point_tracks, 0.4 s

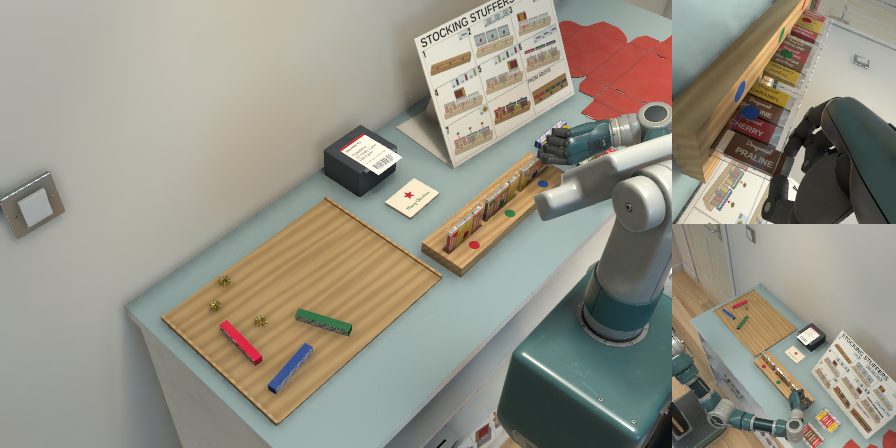R 439 -168 1600, -66 -21 72, -69 55 -47, 10, tips 19 30 106, 18 64 108, 6 45 65, -10 43 57, -22 41 52. Base. Camera 1149, -2 -69 -73
0: (593.9, 151.8, 1.513)
1: (546.3, 140.2, 1.607)
2: (538.5, 147.2, 1.593)
3: (0.019, 0.030, 0.106)
4: (0.018, 0.064, 0.108)
5: (0.006, 0.045, 0.065)
6: (-0.010, 0.043, 0.057)
7: (-0.022, 0.041, 0.052)
base: (0.000, 0.000, 0.000)

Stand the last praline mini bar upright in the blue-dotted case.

0: (593.8, 151.6, 1.513)
1: (546.1, 140.3, 1.606)
2: (538.7, 146.9, 1.593)
3: (0.018, 0.030, 0.106)
4: (0.018, 0.062, 0.108)
